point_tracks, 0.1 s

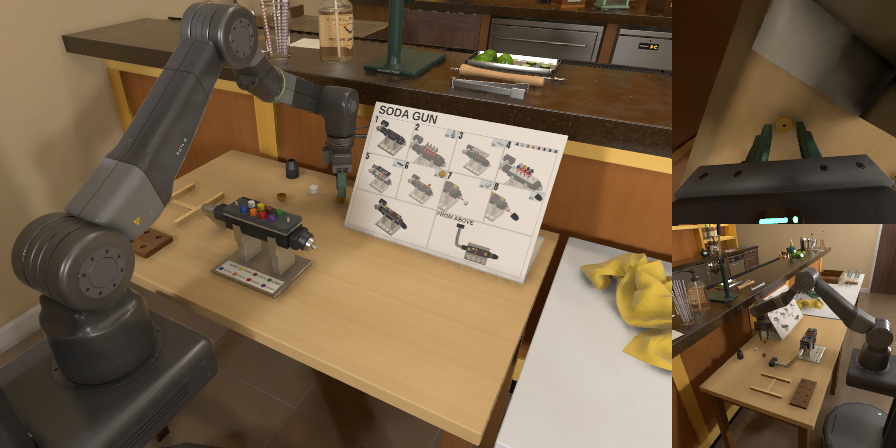R 13 -90 1253, 1 84 54, 6 54 -84, 34. Base. Camera 1416, -2 -84 -54
0: (339.7, 144.5, 1.188)
1: (339.4, 182.9, 1.276)
2: (340.9, 193.0, 1.230)
base: (0.000, 0.000, 0.000)

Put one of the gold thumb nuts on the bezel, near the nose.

0: (339.8, 147.5, 1.192)
1: (339.5, 185.6, 1.279)
2: (341.0, 195.8, 1.234)
